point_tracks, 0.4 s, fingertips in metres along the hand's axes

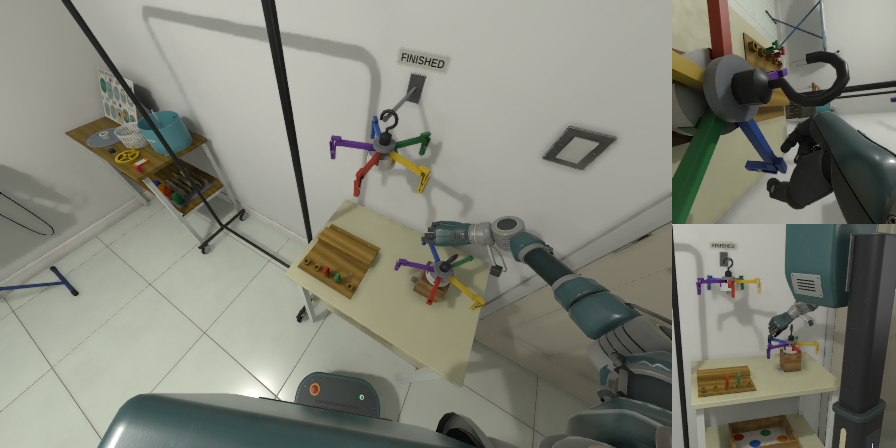R 329 48 767, -11 2 99, -99 4 -11, 23, tips 15 21 124, 15 73 125, 6 43 73, -10 40 64, -22 40 57. Base. Camera 787, 0 -60 -80
0: (453.0, 238.9, 0.648)
1: (436.8, 236.9, 0.770)
2: (425.0, 237.4, 0.765)
3 thumb: (0.015, 0.021, 0.124)
4 index: (0.015, 0.073, 0.125)
5 middle: (0.006, 0.043, 0.073)
6 ring: (-0.010, 0.040, 0.064)
7 little: (-0.022, 0.040, 0.057)
base: (0.000, 0.000, 0.000)

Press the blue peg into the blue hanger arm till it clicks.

0: (454.9, 235.4, 0.634)
1: (438.2, 233.9, 0.755)
2: (426.1, 234.4, 0.751)
3 thumb: (0.015, 0.020, 0.124)
5 middle: (0.006, 0.044, 0.074)
6 ring: (-0.010, 0.040, 0.065)
7 little: (-0.021, 0.040, 0.059)
